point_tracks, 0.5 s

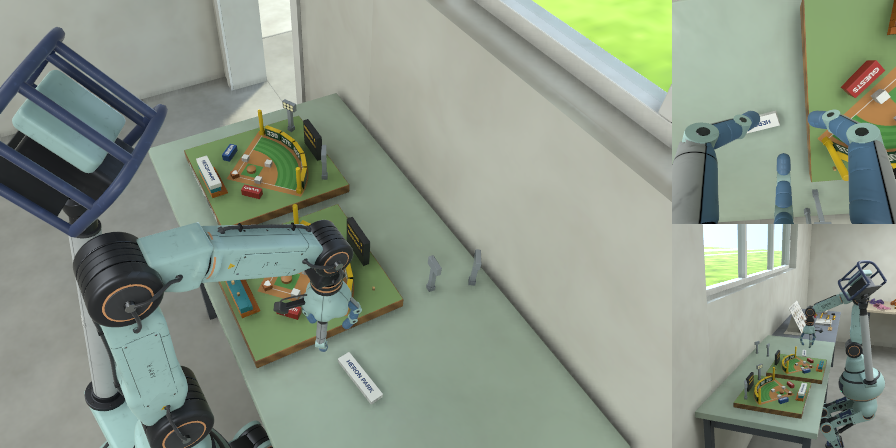R -17 211 1218, 0 68 74, 19 -72 66, 63, tips 0 -39 147, 34 20 147, -35 19 146. Base. Camera 1154, -1 -68 -74
0: (325.7, 292.5, 1.130)
1: (322.2, 345.2, 1.190)
2: (330.6, 310.9, 1.245)
3: (0.000, -0.039, 0.147)
4: (0.034, 0.020, 0.147)
5: (-0.035, 0.019, 0.146)
base: (0.000, 0.000, 0.000)

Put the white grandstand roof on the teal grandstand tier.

0: (362.2, 314.7, 1.111)
1: (343.3, 360.9, 1.180)
2: (375.1, 338.3, 1.216)
3: (0.000, -0.040, 0.147)
